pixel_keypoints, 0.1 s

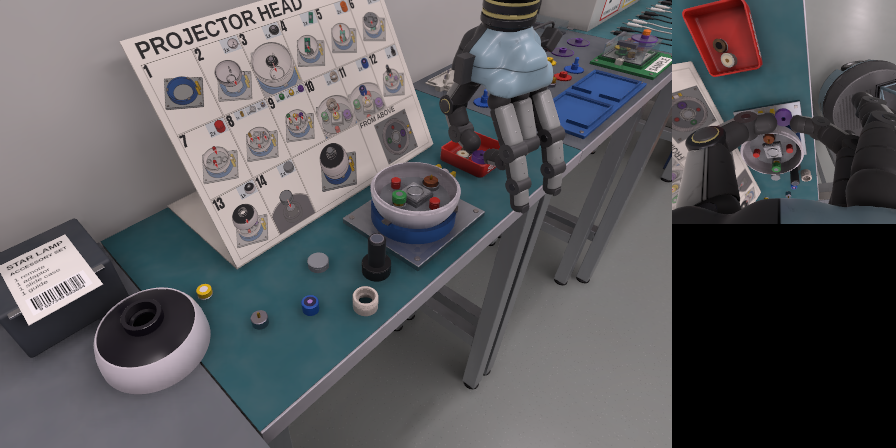R 201 -96 632, 4 75 66, 50 55 -67, 15, tips 0 -21 158, 30 96 175, 0 18 160, -30 99 175. Camera 439, -4 -75 -66

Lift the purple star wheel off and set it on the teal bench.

R666317554645426539655436556t500506497i500499501m500492496r500498501
